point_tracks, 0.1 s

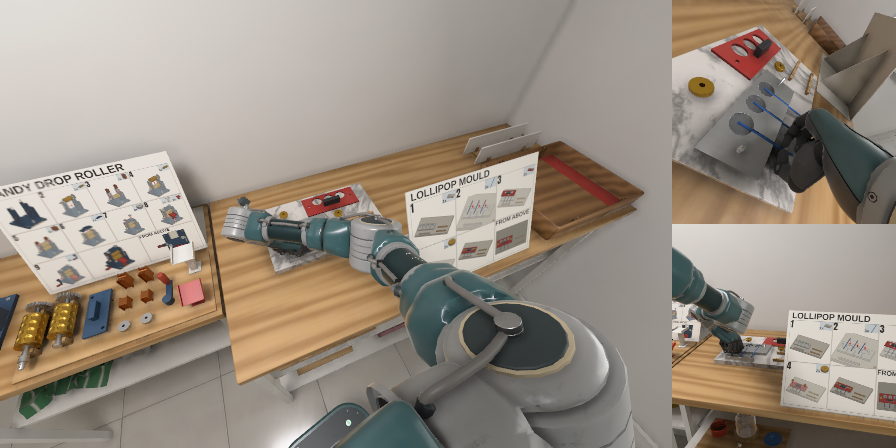R -131 83 803, 1 63 78, 93 -30 23, 0, tips 18 37 106, 19 56 108, 6 44 64, -10 41 58, -22 41 52. Base. Head -34 51. Camera 700, 0 -63 -78
0: (285.6, 225.7, 0.710)
1: (288.7, 251.2, 0.801)
2: (295.0, 249.1, 0.805)
3: (0.018, 0.037, 0.106)
4: (0.019, 0.056, 0.108)
5: (0.006, 0.044, 0.064)
6: (-0.010, 0.041, 0.058)
7: (-0.022, 0.041, 0.052)
base: (0.000, 0.000, 0.000)
head: (-0.595, 0.889)

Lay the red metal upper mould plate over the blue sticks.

0: (285.6, 225.7, 0.710)
1: (287.9, 251.5, 0.800)
2: (295.8, 248.8, 0.806)
3: (0.018, 0.033, 0.106)
4: (0.018, 0.062, 0.108)
5: (0.006, 0.043, 0.071)
6: (-0.010, 0.040, 0.062)
7: (-0.021, 0.039, 0.058)
